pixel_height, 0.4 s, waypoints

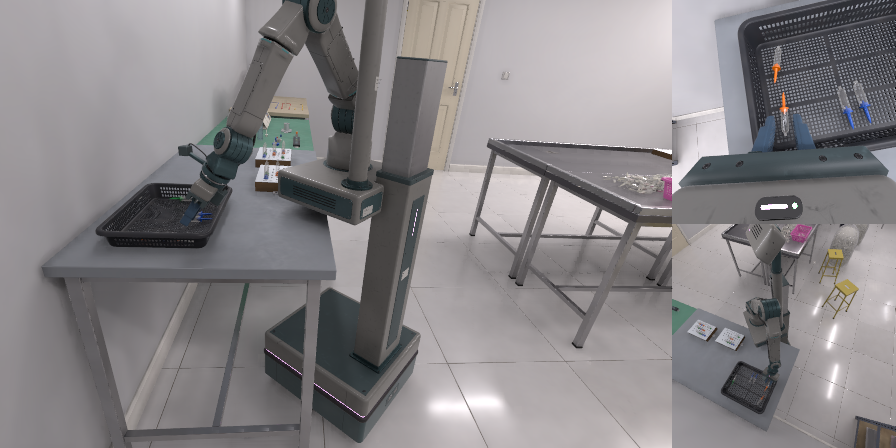R -338 395 816, -53 85 0, 2 2 100, 26. Base. Camera 465, 3 43 90, 100 -8 0

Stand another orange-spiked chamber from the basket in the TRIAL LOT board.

R190234020500503500500 B500500500
